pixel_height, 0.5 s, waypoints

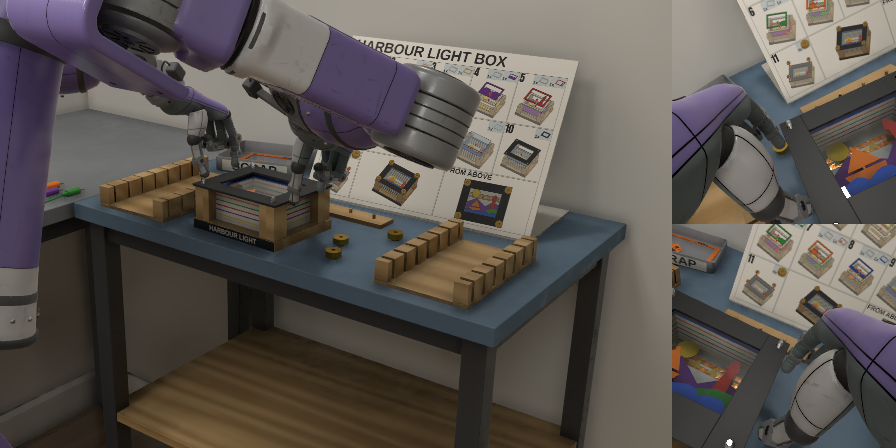R -30 418 1322, -20 97 15, 57 -1 82, 35, tips 15 13 125, 17 81 125, 6 43 74, -10 40 66. L -180 415 1440, 22 97 -14, -62 2 -78, 36, tips 17 -12 125, 15 -82 125, 6 -44 74, -10 -40 66. Base. Camera 503, 1 34 94, 100 -2 0

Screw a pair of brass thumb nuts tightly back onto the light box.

R310169116500500500500t500500500i499500500m500500501r500499500 L216144119500500500501t497500499i500501500m500500499r500500500 B500500500
